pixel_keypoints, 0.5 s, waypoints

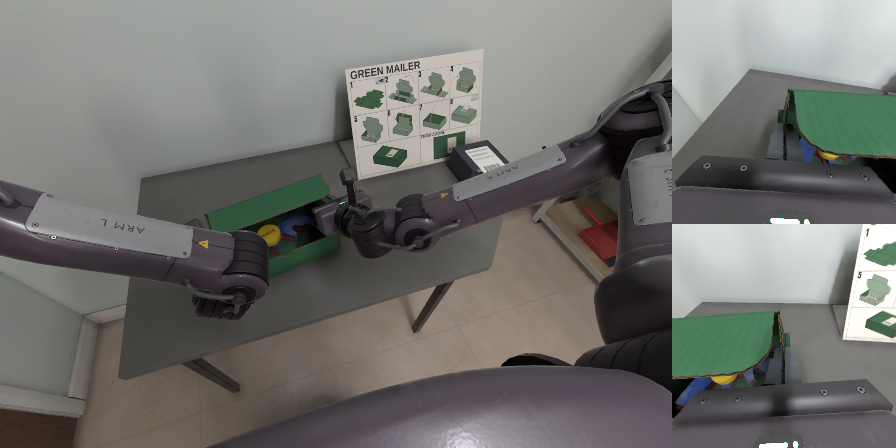R -24 -57 679, -40 -35 85, 89 -37 27, 2. L -244 30 611, -39 -35 85, 90 -34 27, 2. Base. Head -17 53. Camera 650, 0 -60 -80

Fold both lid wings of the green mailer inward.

R512487500478467494498456506 L384562501385519500377523502 B500500500
